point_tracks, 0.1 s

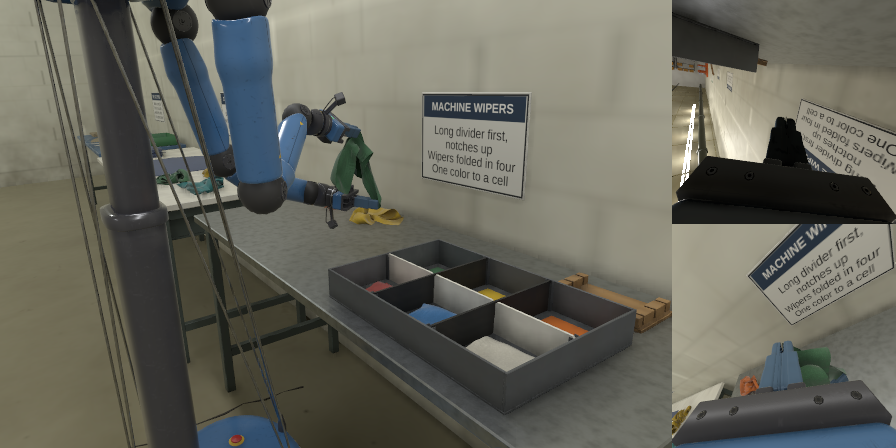R 52 -267 1408, 68 1 73, 57 62 -54, 3. L 119 -61 1488, 91 18 -38, 41 -28 87, 2. Base. Camera 512, -5 -96 -29
0: (323.9, 123.9, 1.320)
1: (350.6, 128.6, 1.414)
2: (355.3, 132.6, 1.402)
10: (338.2, 197.0, 1.533)
11: (375.3, 202.2, 1.498)
12: (372.8, 203.9, 1.479)
base: (0.000, 0.000, 0.000)

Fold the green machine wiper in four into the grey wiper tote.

0: (324.2, 123.7, 1.319)
1: (350.8, 128.0, 1.413)
2: (355.8, 132.8, 1.400)
10: (337.4, 194.9, 1.534)
11: (374.4, 201.2, 1.500)
12: (372.2, 203.1, 1.483)
